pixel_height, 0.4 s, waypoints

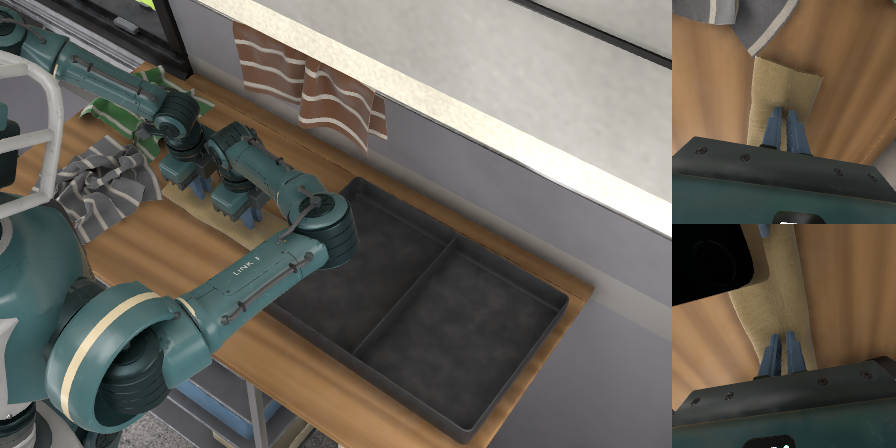R -147 1262 1039, 8 99 9, 61 -12 78, 9. L -242 1261 1109, 8 99 10, 60 -13 79, 9. Base. Camera 1290, 0 78 63, 100 0 0

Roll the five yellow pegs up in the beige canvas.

R257212028500500500501 L208183029500500500501 B500500500
